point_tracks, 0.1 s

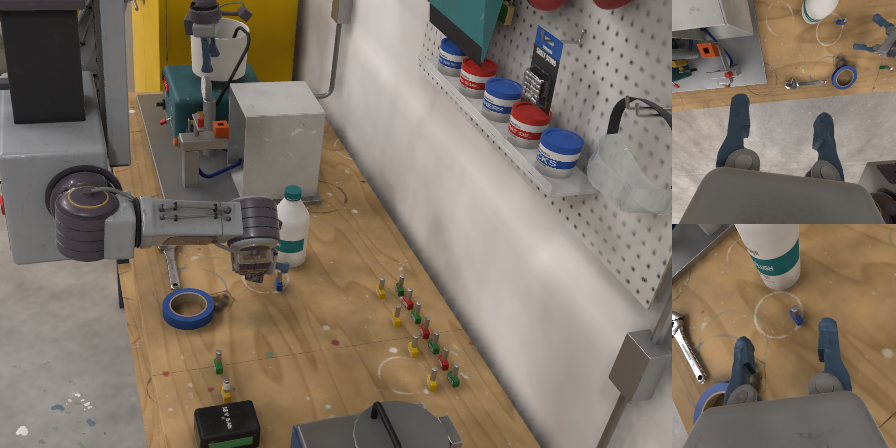R -155 88 1737, 12 12 99, 97 19 -14, 72. L -277 -363 1735, 1 82 57, -4 57 -82, 72. Camera 1176, 11 -82 -56
0: (252.7, 258.5, 1.619)
1: (245.0, 258.5, 1.744)
2: (284.9, 266.8, 1.731)
10: (203.4, 5.2, 1.667)
11: (205.7, 66.9, 1.698)
12: (212.9, 50.2, 1.773)

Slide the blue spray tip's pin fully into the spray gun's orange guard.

0: (244.9, 260.6, 1.636)
1: (247.6, 259.4, 1.764)
2: (283.5, 273.4, 1.736)
10: (203.4, 5.3, 1.667)
11: (205.8, 67.0, 1.698)
12: (212.9, 50.4, 1.773)
